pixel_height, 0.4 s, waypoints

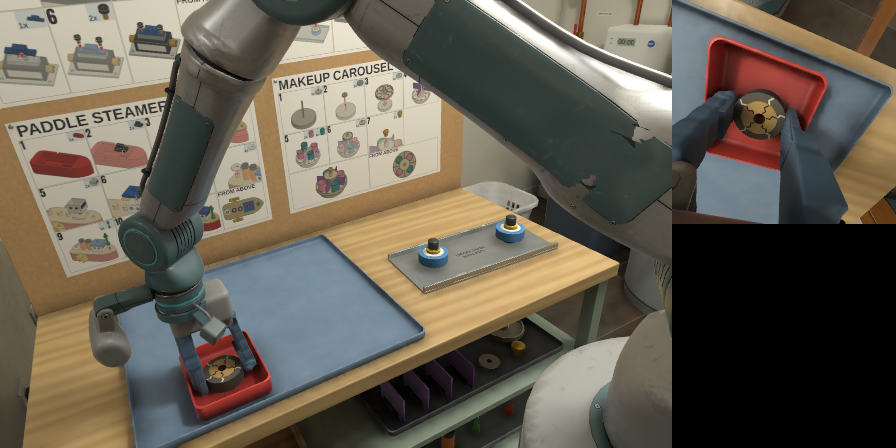R -236 507 518, 0 100 1, -87 0 -49, 56. Camera 528, -4 46 89, 100 8 0

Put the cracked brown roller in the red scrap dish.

R204379022500500501515
